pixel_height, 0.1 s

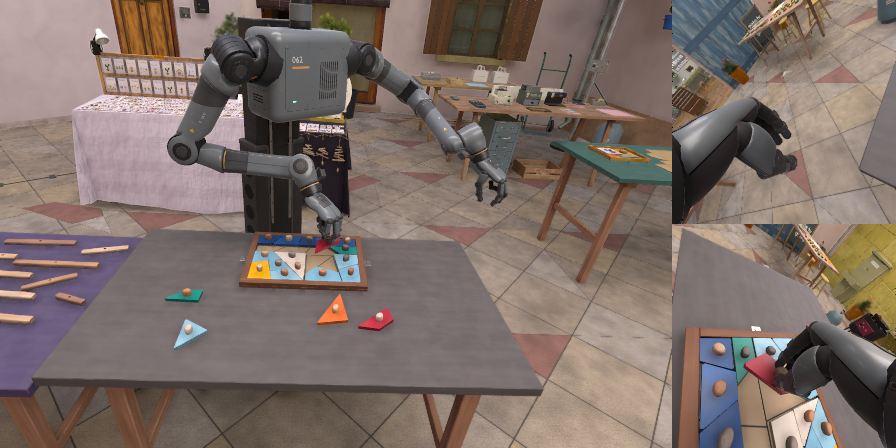R 14 589 968, -1 100 0, 76 1 -65, 8, tips 16 33 124, 24 57 125, 6 58 125, -14 43 56. L 548 523 1156, 1 100 -1, -85 1 53, 27, tips 17 -25 123, 25 -68 125, 6 -69 125, -13 -40 67. Base. Camera 674, 3 49 87, 100 -6 0

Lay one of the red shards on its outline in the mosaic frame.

R310233084499537501492t503517495i499490497m500494497r500500500 L486198151t500500500i500499500m500499500r500500499 B500500500
